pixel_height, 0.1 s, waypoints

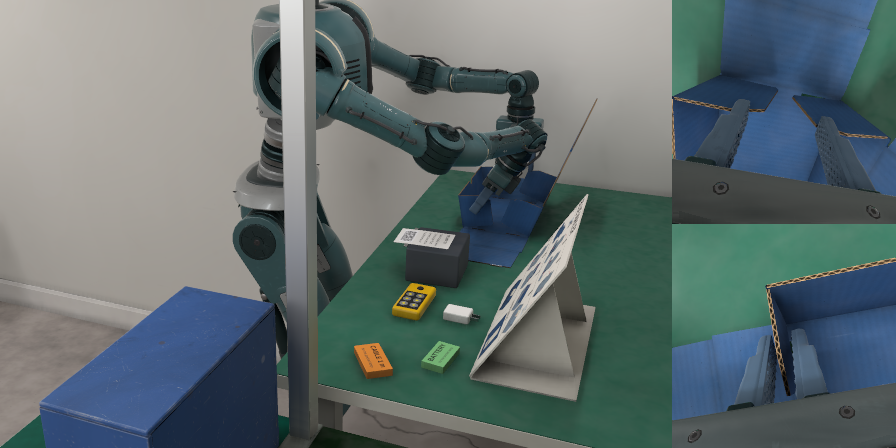R 331 692 1759, -48 86 17, 35 1 94, 15. L 464 655 1955, 2 100 0, 92 -2 -39, 58. Base. Camera 753, 0 39 92, 100 0 0

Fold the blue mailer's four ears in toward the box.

R479202070500500501507 L515170081501501503469 B500500500
